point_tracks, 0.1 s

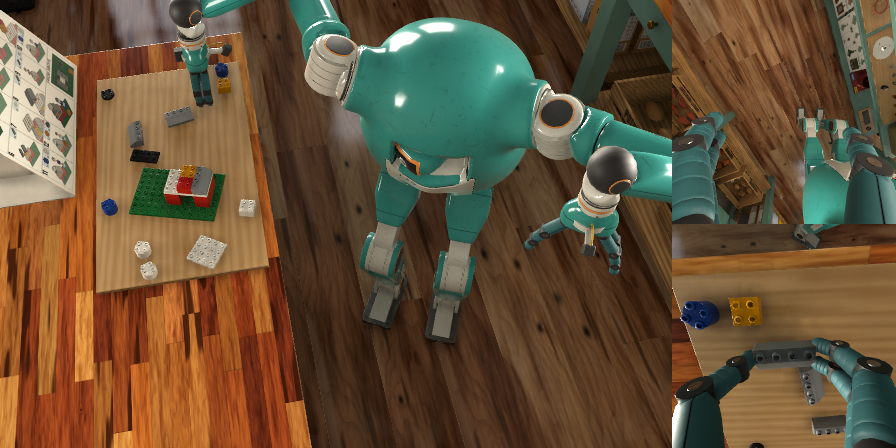R -318 -323 1795, 2 58 82, 17 80 -57, 58, tips 0 -37 145, 12 38 146, -12 38 147. L 418 51 1317, 1 57 82, -96 -23 17, 126, tips 0 75 145, 12 -74 147, -12 -74 147. Base. Camera 2158, -1 -56 -83
0: (194.2, 50.5, 1.697)
1: (201.8, 77.6, 1.817)
2: (203.9, 100.1, 1.773)
3: (0.000, -0.037, 0.145)
4: (0.012, 0.038, 0.146)
5: (-0.012, 0.038, 0.147)
10: (590.1, 212.6, 1.218)
11: (530.3, 242.1, 1.329)
12: (614.1, 261.8, 1.304)
13: (0.000, 0.075, 0.145)
14: (0.012, -0.074, 0.147)
15: (-0.012, -0.074, 0.147)
base: (0.000, 0.000, 0.000)

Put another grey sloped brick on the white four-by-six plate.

0: (189.8, 52.3, 1.666)
1: (198.4, 81.8, 1.782)
2: (199.4, 100.6, 1.746)
3: (0.000, -0.013, 0.139)
4: (0.012, 0.018, 0.142)
5: (-0.012, 0.017, 0.143)
10: (590.2, 212.6, 1.218)
11: (530.4, 242.1, 1.329)
12: (614.2, 261.8, 1.304)
